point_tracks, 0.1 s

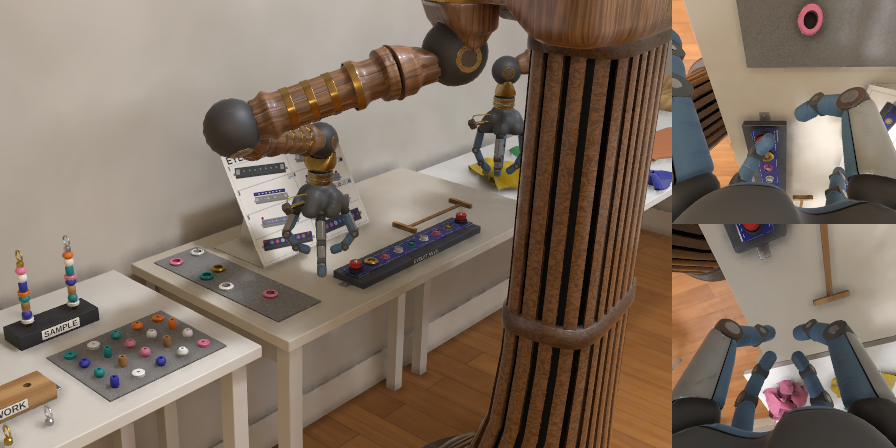R 470 -164 2534, -1 93 38, 25 -36 90, 42, tips 0 -31 179, 31 1 179, 0 31 179, -31 0 179. L -37 68 2106, -1 92 38, -100 1 -4, 46, tips 0 33 163, 145 0 158, 0 -33 163, -141 0 162. Base. Camera 942, 1 -93 -38
0: (500.9, 126.2, 2.488)
1: (496.6, 169.6, 2.506)
2: (498.5, 163.1, 2.561)
3: (0.000, -0.031, 0.179)
4: (0.031, 0.001, 0.179)
5: (0.000, 0.031, 0.179)
6: (-0.031, 0.000, 0.179)
10: (319.4, 205.0, 2.061)
11: (305.8, 251.6, 2.105)
12: (333.2, 251.3, 2.108)
13: (0.000, 0.033, 0.163)
14: (0.145, 0.000, 0.158)
15: (0.000, -0.033, 0.163)
16: (-0.141, 0.000, 0.162)
base: (0.000, 0.000, 0.000)

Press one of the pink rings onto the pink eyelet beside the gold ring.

0: (500.9, 126.2, 2.488)
1: (496.6, 169.6, 2.506)
2: (498.4, 163.1, 2.561)
3: (0.000, -0.030, 0.178)
6: (-0.030, 0.000, 0.179)
10: (300.7, 208.8, 2.037)
11: (287.2, 255.9, 2.081)
12: (315.0, 255.7, 2.084)
16: (-0.145, 0.000, 0.159)
